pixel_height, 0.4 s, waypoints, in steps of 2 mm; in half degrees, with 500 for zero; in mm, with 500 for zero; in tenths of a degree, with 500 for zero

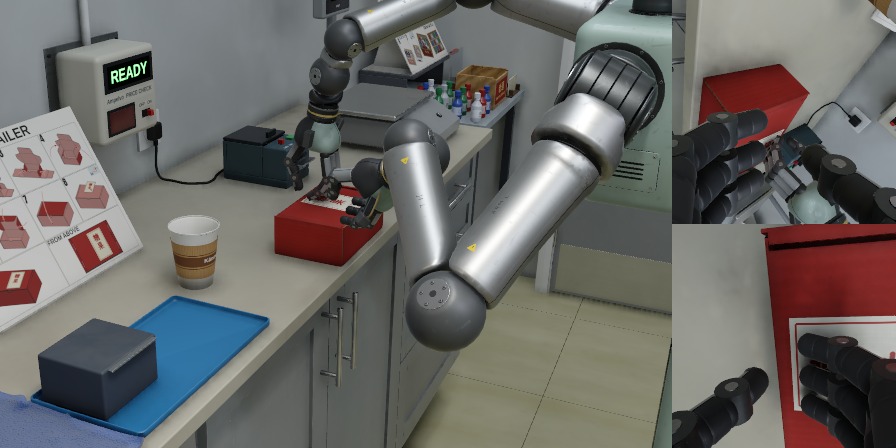R -43 597 1676, -17 98 7, 90 18 -39, 20, tips 0 -20 145, 23 18 147, 0 18 147, -23 18 146. L 26 535 1427, -50 57 65, -75 -66 0, 23, tips 0 21 145, 23 -20 147, 0 -20 147, -23 -20 147. Base. Camera 1598, 1 37 93, 100 -2 0

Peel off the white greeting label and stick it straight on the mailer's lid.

R315188498500500500501t500501500i500503500m500501501r500500500 L343201531500500500501t500500500i500500500m500499500r500499500 B500500500
